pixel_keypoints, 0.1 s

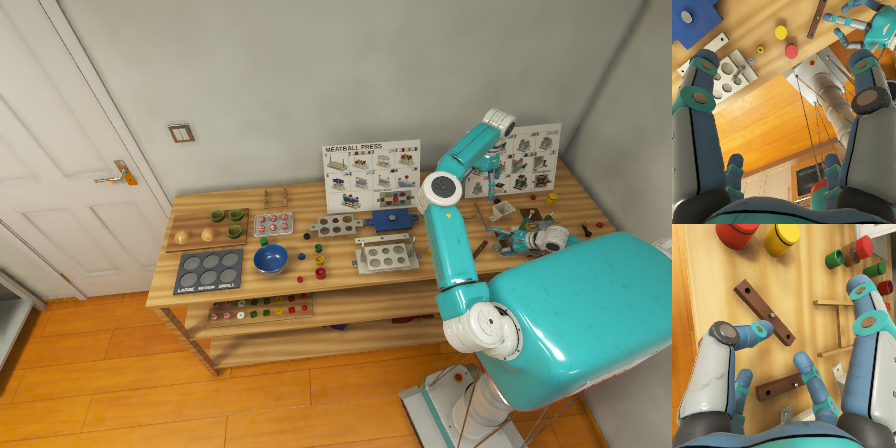R 621 72 1382, -53 10 84, 59 -67 45, 31, tips 0 -22 124, 71 0 123, 0 22 124, -57 0 125. L 445 -132 1135, 3 65 76, 94 -27 19, 126, tips 0 73 123, 73 0 123, 0 -73 123, -73 0 123. Base. Camera 1211, -4 -65 -76

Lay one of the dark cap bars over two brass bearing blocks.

R686516499656532502659517500t500500500i500500500m500500500r489500499 L650391501659428501619445501 B500500500
